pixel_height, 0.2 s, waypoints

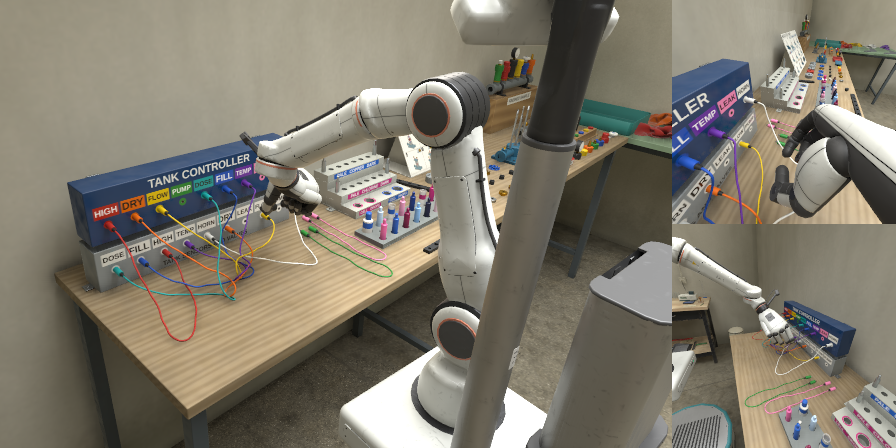R -118 596 1207, -38 86 35, 69 1 73, 6, tips 24 47 154, 25 87 157, 9 62 105, -14 57 94, -31 56 84. Base. Camera 746, 3 46 89, 100 -6 0

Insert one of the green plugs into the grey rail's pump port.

R293211132500501499499t500500500i500500500m500500500r500500500l500500500 B500500500
